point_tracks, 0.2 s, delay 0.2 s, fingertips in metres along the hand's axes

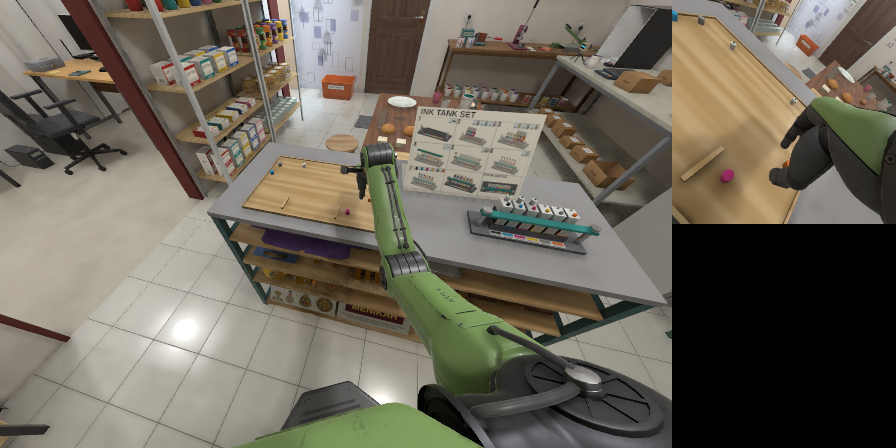R 85 -113 769, 0 66 75, -2 -75 66, 19, tips 15 23 124, 15 70 126, 6 44 74, -10 40 66. Base. Camera 584, 0 -66 -75
0: (363.2, 159.6, 0.679)
1: (360.4, 193.9, 0.756)
2: (359.3, 186.6, 0.782)
3 thumb: (0.015, 0.023, 0.124)
4 index: (0.015, 0.070, 0.126)
5 middle: (0.006, 0.044, 0.074)
6 ring: (-0.010, 0.040, 0.066)
base: (0.000, 0.000, 0.000)

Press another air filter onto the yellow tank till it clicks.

0: (362.9, 159.6, 0.679)
1: (360.1, 193.8, 0.756)
2: (359.1, 186.5, 0.781)
4 index: (0.016, 0.070, 0.125)
base: (0.000, 0.000, 0.072)
